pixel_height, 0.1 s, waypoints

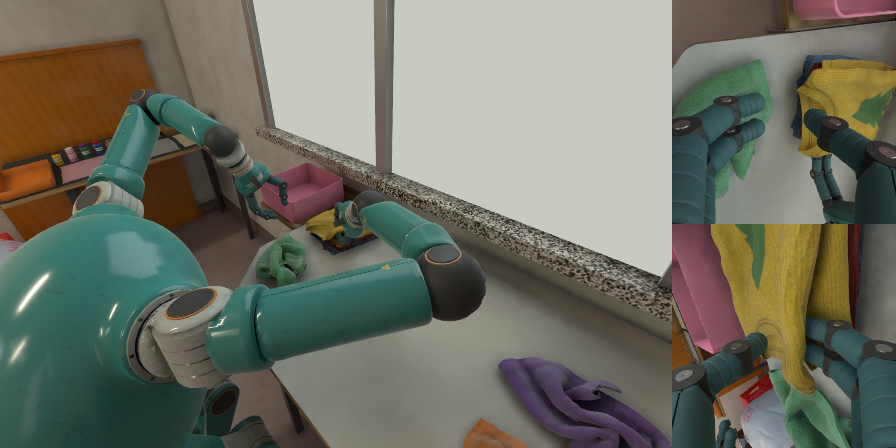R -29 524 760, -30 66 69, 25 75 -61, 25, tips 0 -22 145, 12 20 147, -12 21 147. L -199 464 788, 36 91 22, 77 -42 48, 30, tips 0 24 145, 12 -23 147, -12 -23 147. Base. Camera 598, -4 56 83, 100 8 0

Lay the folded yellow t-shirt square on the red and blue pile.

R340225079498500500507t500496500i500504500m500504500 L276206133500500499501t500500500i500499500m500500500 B500500500
